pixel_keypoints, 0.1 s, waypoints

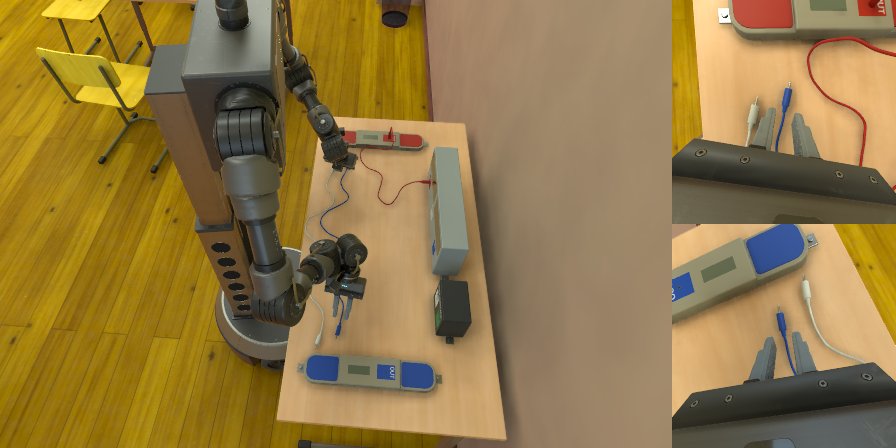R 15 263 1296, -13 92 37, -97 -20 14, 24. L 34 -218 1640, 18 13 97, 93 30 -22, 24. Base. Camera 1248, 0 -58 -81

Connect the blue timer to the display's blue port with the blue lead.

R510579500 L502398501 B500500500
